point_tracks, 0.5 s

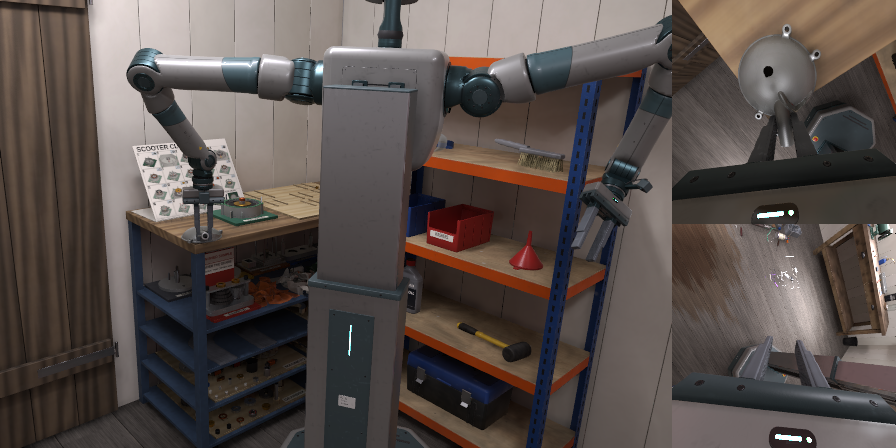R 611 65 1396, -51 80 -30, -77 -59 -24, 42. L -439 41 1892, -5 96 28, 95 -5 31, 26. Base. Camera 1470, 4 -96 -28
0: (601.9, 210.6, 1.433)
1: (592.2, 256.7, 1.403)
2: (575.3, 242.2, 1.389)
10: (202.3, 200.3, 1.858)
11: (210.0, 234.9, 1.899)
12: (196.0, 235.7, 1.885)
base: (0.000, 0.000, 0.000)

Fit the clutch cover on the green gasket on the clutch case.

0: (601.7, 210.5, 1.433)
1: (592.0, 256.6, 1.404)
2: (574.9, 242.0, 1.389)
10: (202.0, 194.5, 1.853)
11: (205.9, 229.5, 1.890)
12: (199.8, 229.8, 1.884)
